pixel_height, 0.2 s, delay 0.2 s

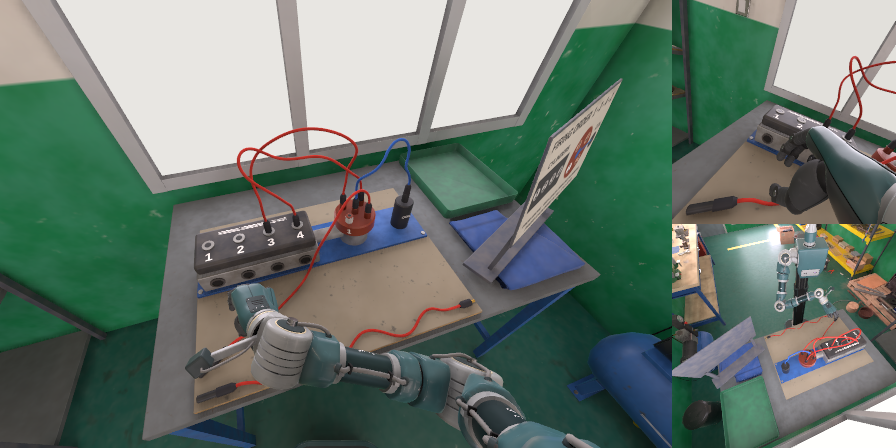R -203 535 227, -42 90 11, -32 -26 91, 31, tips 15 24 124, 24 70 125, 6 70 125, -10 41 66, -22 39 59. Base. Camera 681, 0 74 67, 100 0 0

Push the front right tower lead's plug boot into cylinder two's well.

R209337116497473477500t500500500i500500500r500500500l500500500 B500500500
